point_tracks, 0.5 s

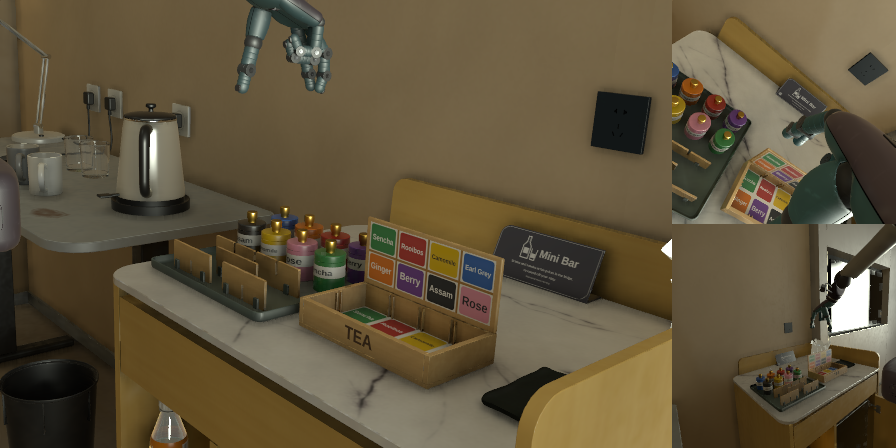R -71 -181 1031, -5 97 25, 75 -13 65, 96, tips 15 -12 123, 23 105 125, 6 106 125, -10 40 69, -21 38 62. Base. Camera 417, 5 -97 -25
0: (282.9, -15.5, 1.000)
1: (242.2, 82.6, 0.993)
2: (314.3, 81.2, 1.068)
3: (0.015, -0.012, 0.123)
4: (0.023, 0.105, 0.125)
5: (0.006, 0.106, 0.125)
6: (-0.010, 0.040, 0.069)
7: (-0.021, 0.038, 0.062)
base: (0.000, 0.000, 0.000)

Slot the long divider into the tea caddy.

0: (277.3, 35.4, 1.062)
1: (251.9, 127.4, 1.069)
2: (295.9, 124.5, 1.117)
3: (0.015, 0.013, 0.124)
4: (0.023, 0.078, 0.125)
5: (0.006, 0.081, 0.125)
6: (-0.010, 0.040, 0.066)
7: (-0.022, 0.039, 0.060)
